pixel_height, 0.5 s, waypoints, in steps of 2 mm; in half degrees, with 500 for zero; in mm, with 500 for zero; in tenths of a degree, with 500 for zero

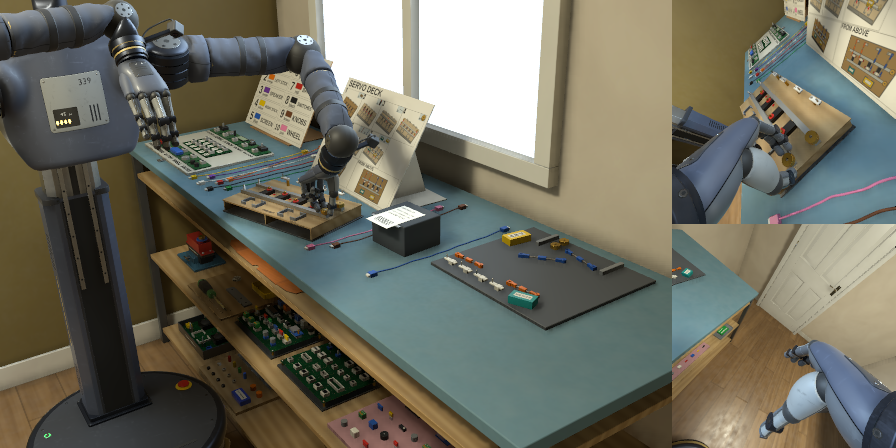R -340 376 1323, 0 100 0, 53 0 -85, 96, tips 15 -12 123, 21 106 124, 4 106 125, -13 107 122, -28 104 102. L -59 680 1675, 1 100 0, 59 0 -81, 25, tips 15 -27 124, 24 -67 125, 6 -67 125, -10 -40 66, -21 -40 58. Base. Camera 1544, -2 40 92, 100 5 0

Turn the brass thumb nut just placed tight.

R159133584t500500500 L324207432499383501499t500500500i500501500m499501500r500500500l500501502 B500500500
